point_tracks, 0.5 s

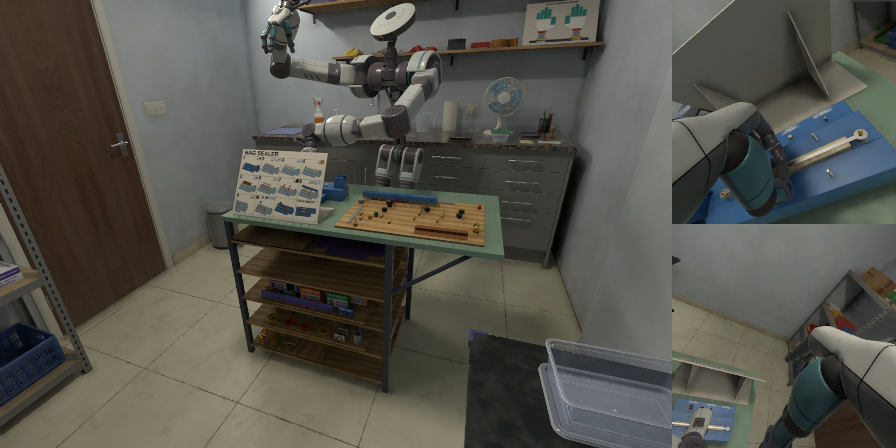R -247 -787 1527, 4 91 41, -62 34 -70, 119, tips 21 -14 152, 30 130 154, 6 130 155. L -156 -211 1709, 5 91 41, 25 -41 88, 0, tips 24 -47 133, 28 -67 135, 9 -55 81. Base. Camera 1395, -4 -91 -41
0: (277.1, 17.1, 1.478)
1: (291.1, 48.3, 1.575)
2: (268.2, 47.7, 1.478)
3: (0.021, -0.014, 0.152)
4: (0.030, 0.130, 0.154)
5: (0.006, 0.130, 0.155)
10: (301.8, 157.4, 1.659)
11: (304.6, 180.4, 1.717)
12: (303.3, 181.6, 1.700)
13: (0.024, -0.047, 0.133)
14: (0.028, -0.067, 0.135)
15: (0.009, -0.055, 0.081)
base: (0.000, 0.000, 0.000)

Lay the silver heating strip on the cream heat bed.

0: (277.1, 17.1, 1.477)
1: (291.1, 48.4, 1.575)
2: (268.2, 47.7, 1.478)
10: (301.9, 157.9, 1.660)
11: (304.7, 180.9, 1.718)
12: (303.4, 182.1, 1.701)
13: (0.024, -0.048, 0.132)
14: (0.028, -0.066, 0.134)
